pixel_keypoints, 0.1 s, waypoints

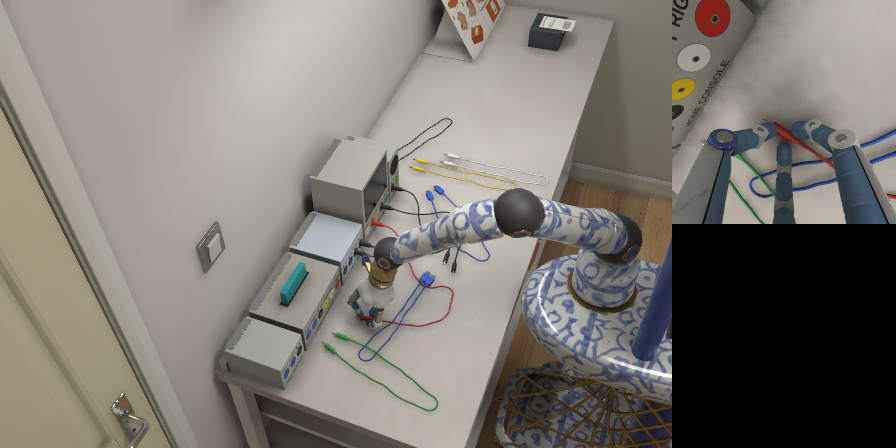R 80 230 1806, -17 65 74, 96 27 -3, 20, tips 0 -17 146, 16 9 146, -16 9 147. Base. Camera 2287, -8 -70 -71

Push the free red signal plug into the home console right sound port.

R540595502522633502539641502t500499500i501500500m500500500
